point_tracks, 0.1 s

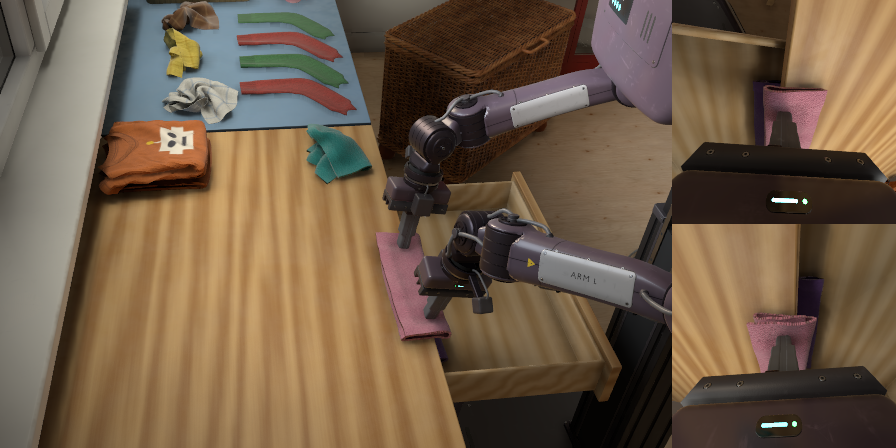R 128 32 1405, -20 87 46, 96 7 29, 0. L 162 147 1269, -26 64 72, -96 -7 -29, 0. Base. Camera 1717, 3 -76 -65
0: (419.1, 182.9, 1.350)
1: (398.0, 239.5, 1.402)
2: (407.9, 240.1, 1.408)
10: (457.7, 267.4, 1.182)
11: (425.1, 309.4, 1.266)
12: (436.0, 309.9, 1.272)
base: (0.000, 0.000, 0.000)

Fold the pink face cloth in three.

0: (422.1, 179.1, 1.346)
1: (395.1, 235.3, 1.394)
2: (412.3, 237.0, 1.405)
10: (461.5, 263.4, 1.177)
11: (422.1, 305.1, 1.257)
12: (440.8, 306.5, 1.268)
